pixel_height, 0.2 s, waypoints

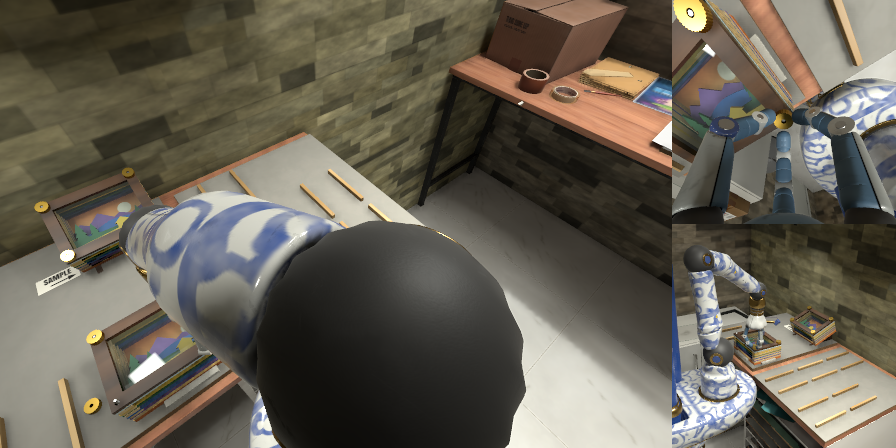R -199 544 223, 0 100 0, 89 0 -46, 23, tips 0 -20 147, 17 9 146, -17 9 146. Base. Camera 664, 0 77 64, 100 0 0

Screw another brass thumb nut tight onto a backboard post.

R216323134500500500511t500494500i505503500m495503500 B500500500
